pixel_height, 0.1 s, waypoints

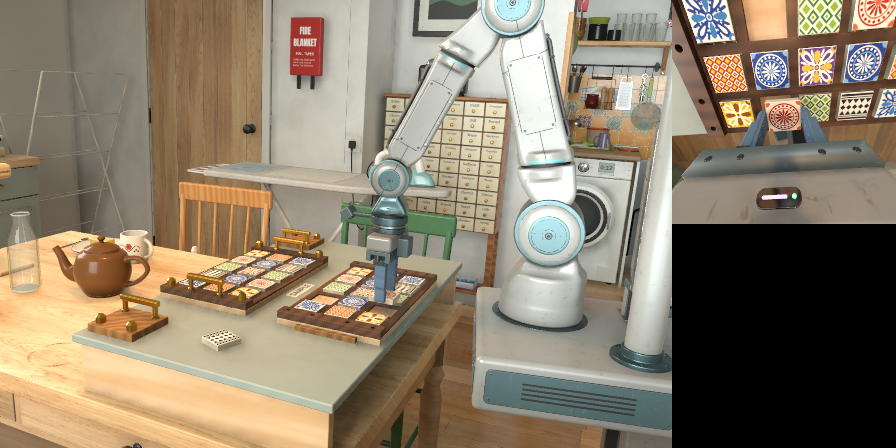R 110 394 1110, 0 100 1, 40 -1 92, 47. Base. Camera 556, 1 23 97, 100 -4 0

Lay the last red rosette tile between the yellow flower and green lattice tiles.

R383294158499500500491 B500500499
